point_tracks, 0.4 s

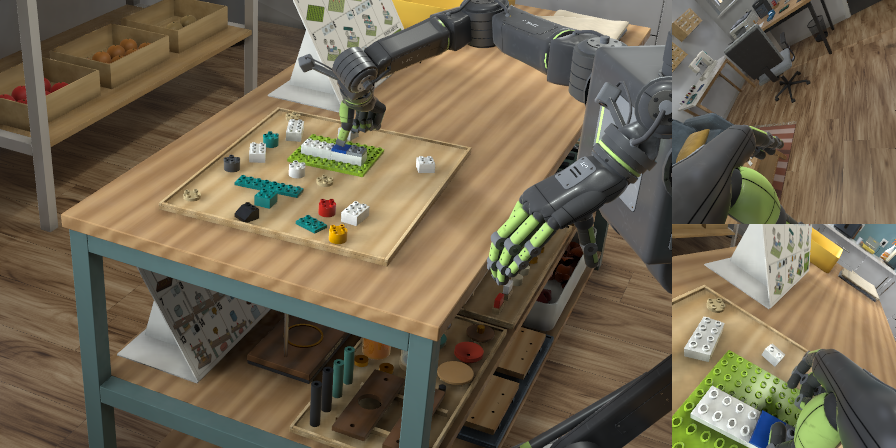R 25 -167 2087, -18 83 53, 37 -44 82, 26, tips 16 19 106, 16 75 107, 6 43 74, -10 40 66, -21 39 60. L 242 44 1215, -4 87 49, 98 -5 19, 96, tips 15 12 123, 21 -106 124, 4 -106 125, -13 -107 122, -28 -104 102. Base. Camera 912, 4 -87 -49
0: (358.9, 84.5, 2.024)
1: (343.2, 143.2, 2.069)
2: (351.4, 134.7, 2.106)
3: (0.016, 0.019, 0.106)
4: (0.016, 0.075, 0.107)
5: (0.006, 0.043, 0.074)
6: (-0.010, 0.040, 0.066)
7: (-0.021, 0.039, 0.060)
10: (559.0, 167.6, 1.157)
11: (590.4, 257.5, 1.226)
12: (495.9, 263.6, 1.205)
13: (0.015, 0.012, 0.123)
14: (0.021, -0.106, 0.124)
15: (0.004, -0.106, 0.125)
16: (-0.013, -0.107, 0.122)
17: (-0.028, -0.104, 0.102)
base: (0.000, 0.000, 0.000)

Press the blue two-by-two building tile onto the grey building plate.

0: (359.5, 94.7, 2.032)
1: (343.9, 152.9, 2.077)
2: (352.1, 144.2, 2.114)
3: (0.016, 0.018, 0.107)
4: (0.017, 0.075, 0.107)
5: (0.006, 0.043, 0.075)
6: (-0.010, 0.040, 0.065)
10: (560.5, 168.9, 1.155)
11: (591.8, 258.9, 1.225)
12: (497.2, 265.1, 1.203)
